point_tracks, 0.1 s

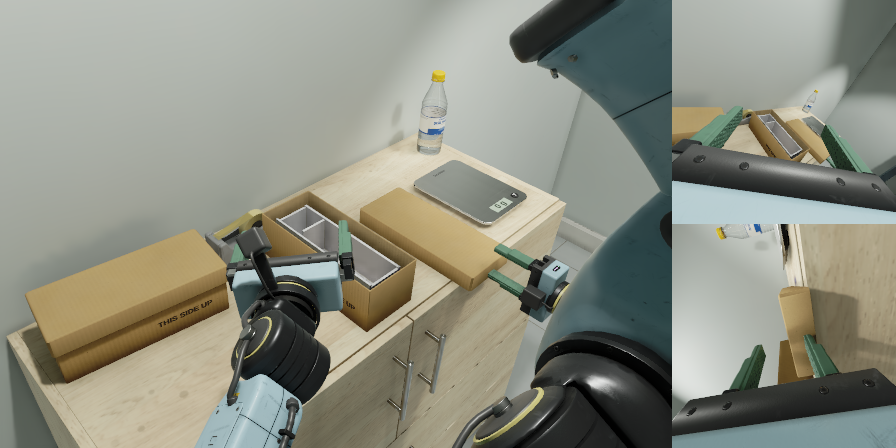R 312 75 1125, -69 -45 56, -2 80 61, 55. L -51 16 720, 0 -52 85, 99 -11 -6, 110. Camera 782, 2 -79 -61
0: (554.5, 294.7, 1.057)
1: (501.6, 247.2, 1.102)
2: (494.1, 276.7, 1.147)
10: (286.8, 297.8, 0.618)
11: (346.2, 230.6, 0.716)
12: (241.5, 241.7, 0.724)

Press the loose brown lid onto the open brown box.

0: (552.2, 293.9, 1.060)
1: (499.6, 246.5, 1.105)
2: (492.2, 276.1, 1.151)
